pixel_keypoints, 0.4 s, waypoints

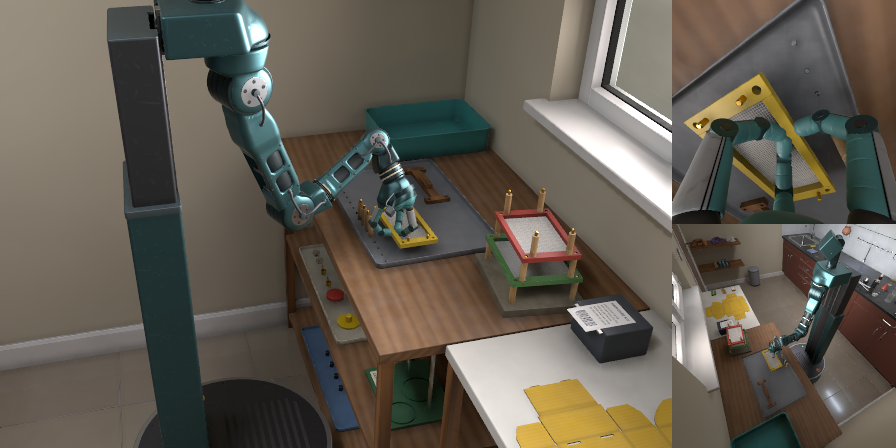R 153 26 1935, 4 85 52, -72 -34 61, 6, tips 0 -6 136, 19 11 136, -6 3 136. Base. Camera 1056, 0 -85 -52

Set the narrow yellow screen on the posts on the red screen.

R597407433602475437596471435t500514487i479487483m521488478 B500500500
